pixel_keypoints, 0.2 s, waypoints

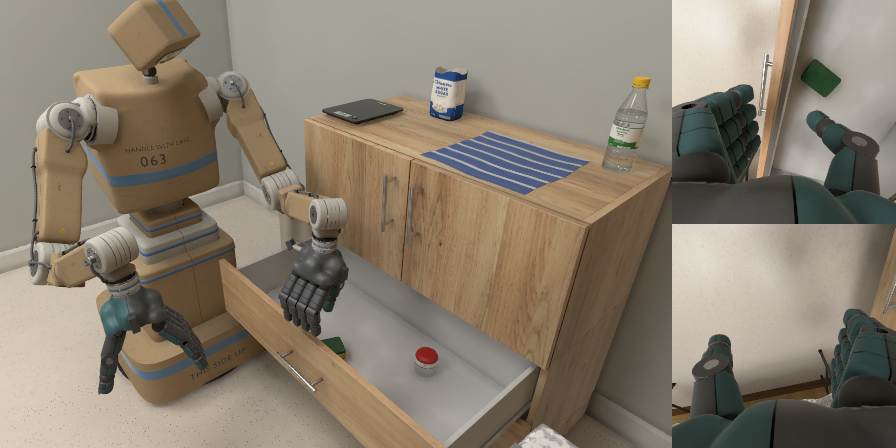R -382 293 1020, 15 92 36, 90 -28 33, 156, tips 0 -96 181, 43 93 184, 14 93 184, -14 93 184, -43 93 184. L -49 218 1228, -12 91 41, 60 -26 75, 74, tips 0 48 180, 43 -52 183, 14 -52 183, -14 -52 183, -43 -52 183. Camera 1013, 0 -87 -49

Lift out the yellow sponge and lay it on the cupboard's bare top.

R299636500272734500358686499t500500500i500500500m500500500r500500500l500500500 L496559528497606533482634520t500508500i500499500m500499500r500499500l500499500
